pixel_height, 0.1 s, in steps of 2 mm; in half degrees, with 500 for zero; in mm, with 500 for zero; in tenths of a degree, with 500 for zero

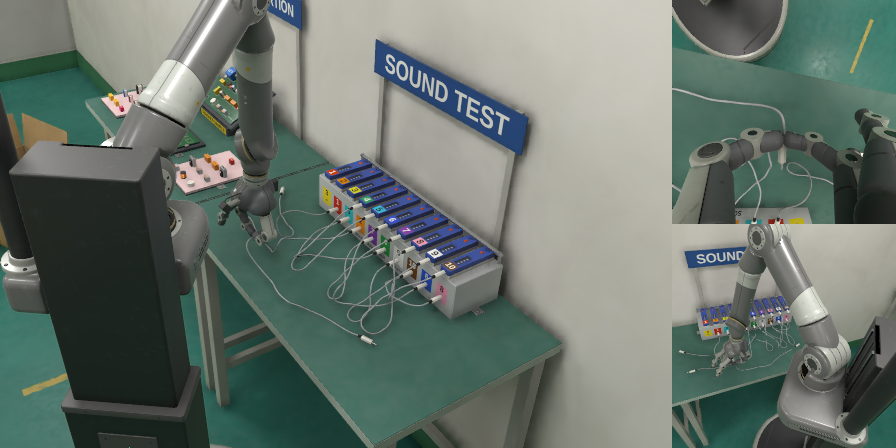R -191 1034 1449, -8 99 9, -66 -12 75, 0, tips 0 -13 158, 30 100 174, 0 8 160, -30 100 173. Base. Camera 1912, 1 57 82, 100 -1 0

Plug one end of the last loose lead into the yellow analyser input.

R259223441496503495500t500503498i500500500m500495497r500500500 B500500500
